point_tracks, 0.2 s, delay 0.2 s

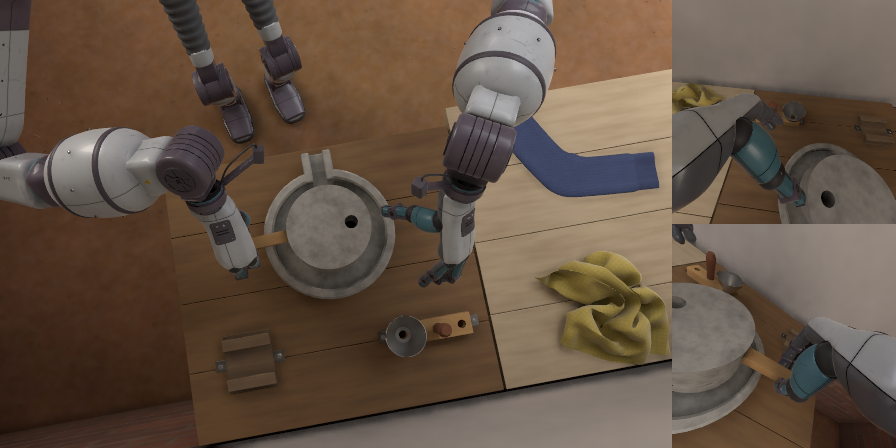R -168 41 986, 1 12 99, 23 97 -12, 16, tips 21 38 153, 29 74 155, 6 75 154. L 130 38 925, -52 16 84, -51 -85 -15, 119, tips 22 14 151, 30 -130 153, 6 -130 155. Camera 1881, 0 -14 -99
0: (233.4, 239.0, 0.867)
1: (244.2, 235.7, 0.989)
2: (248.2, 254.1, 0.984)
3: (0.021, 0.038, 0.153)
4: (0.029, 0.074, 0.155)
5: (0.006, 0.075, 0.154)
10: (456.4, 234.6, 0.825)
11: (388.7, 211.0, 0.915)
12: (427.0, 276.8, 0.936)
13: (0.022, 0.014, 0.151)
14: (0.030, -0.130, 0.153)
15: (0.006, -0.130, 0.155)

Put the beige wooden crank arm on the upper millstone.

0: (237.6, 238.5, 0.867)
1: (248.7, 239.1, 0.988)
2: (251.0, 249.8, 0.985)
3: (0.022, 0.066, 0.143)
4: (0.029, 0.056, 0.148)
5: (0.006, 0.064, 0.150)
10: (456.5, 234.7, 0.825)
11: (388.8, 211.1, 0.915)
12: (427.1, 276.8, 0.936)
14: (0.030, -0.130, 0.154)
